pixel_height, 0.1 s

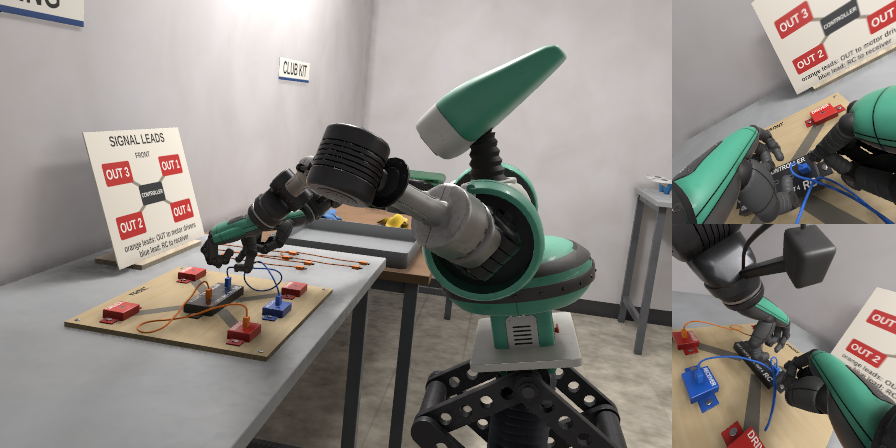R -119 351 1361, -15 91 -40, -94 -26 -24, 0, tips 26 79 93, 20 102 125, 6 44 74, -10 40 66, -22 39 60. L -185 356 1295, -8 98 16, 99 10 -11, 12, tips 18 -28 106, 18 -66 108, 6 -44 75, -10 -40 66, -22 -39 59. Base. Camera 419, 1 19 98, 100 -8 0

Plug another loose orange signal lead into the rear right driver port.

R265260072500500500500t500505494i500495501m500500500r500500500l500500500 L226270065500500500501t500500500i500500500m500500500r500500500l500499500 B500500500
